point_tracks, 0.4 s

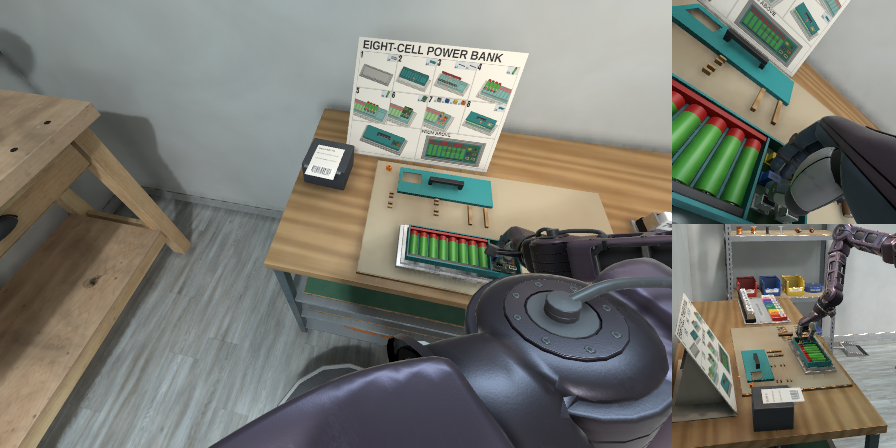R 361 69 617, 1 55 84, 41 -77 49, 10, tips 14 29 103, 20 52 105, 5 52 106, -9 36 48, -18 35 43. Base. Camera 613, 0 -55 -84
0: (531.4, 224.8, 0.516)
1: (499.2, 260.2, 0.609)
2: (501.0, 248.8, 0.624)
3: (0.014, 0.029, 0.103)
4: (0.020, 0.052, 0.105)
5: (0.005, 0.052, 0.106)
6: (-0.009, 0.036, 0.048)
7: (-0.018, 0.035, 0.043)
base: (0.000, 0.000, 0.000)

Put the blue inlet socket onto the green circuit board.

0: (536.8, 224.5, 0.512)
1: (503.3, 261.9, 0.603)
2: (505.4, 247.2, 0.622)
3: (0.013, 0.023, 0.105)
4: (0.021, 0.056, 0.107)
